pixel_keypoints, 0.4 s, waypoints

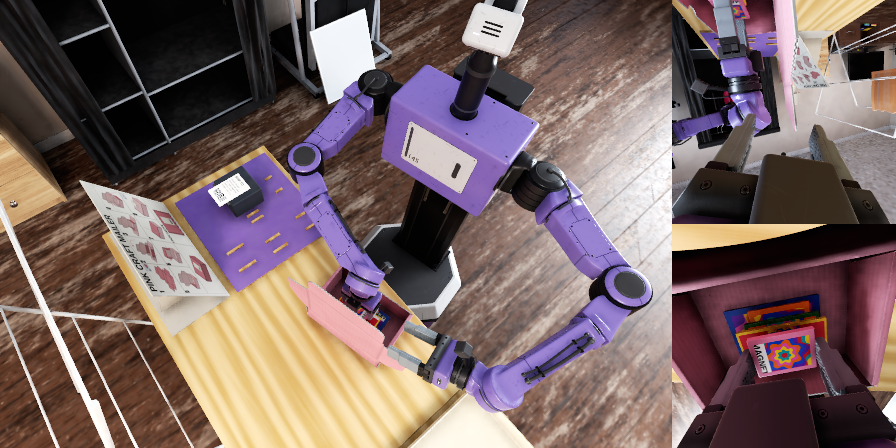R 64 226 1160, -2 48 87, -80 -53 28, 74. L 143 252 910, -82 -33 46, -57 51 -65, 67. Base. Camera 2000, 2 -50 -87

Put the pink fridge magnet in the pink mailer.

R524603524534638522509612520 L616710500555691500573650500 B500500500
